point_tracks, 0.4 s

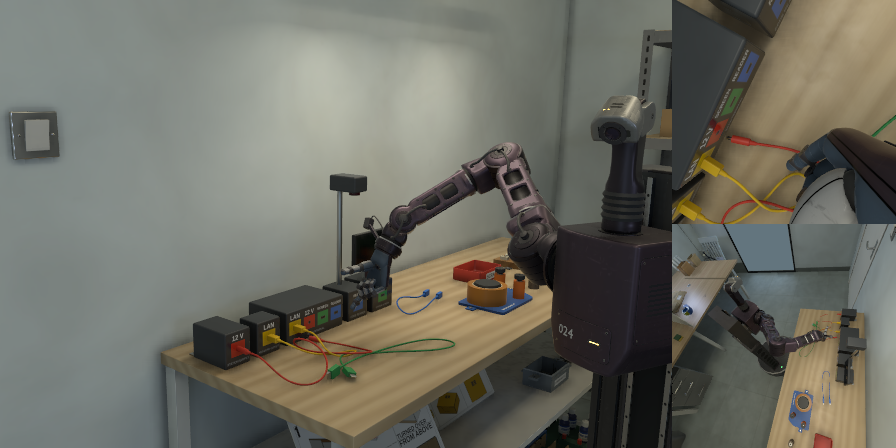R 31 149 1500, -79 44 -42, 24 86 46, 59, tips 12 -10 103, 13 87 105, 5 36 63, -8 34 55, -17 33 50. Base. Camera 574, 1 -98 -20
0: (388.9, 264.0, 1.550)
1: (344.6, 274.6, 1.482)
2: (352.6, 302.9, 1.519)
3: (0.012, -0.010, 0.103)
4: (0.013, 0.087, 0.105)
5: (0.005, 0.036, 0.063)
6: (-0.008, 0.034, 0.055)
7: (-0.017, 0.033, 0.050)
base: (0.000, 0.000, 0.000)

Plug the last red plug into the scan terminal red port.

0: (383.8, 263.2, 1.546)
1: (342.1, 285.7, 1.488)
2: (348.7, 302.3, 1.522)
3: (0.012, 0.006, 0.094)
4: (0.013, 0.070, 0.093)
